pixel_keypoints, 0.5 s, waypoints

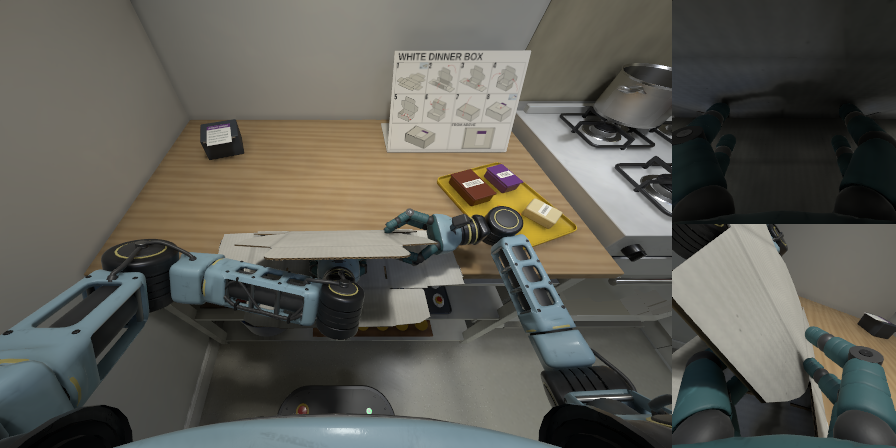R 125 34 529, -99 13 4, -11 -94 33, 40, tips 19 -28 131, 19 28 131, -19 28 132, -19 -28 131. L 5 71 583, 0 -25 97, -100 1 0, 105, tips 19 61 131, 19 -60 131, -19 -60 131, -19 60 131. Base. Head 0 52. Camera 1372, 0 -62 -79

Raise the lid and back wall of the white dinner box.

R607450550555465535552445583t500499500i500500500m500499500r500500500 L502578511478545510524545509t502495501i500501500m500500500r500500500 B500500500
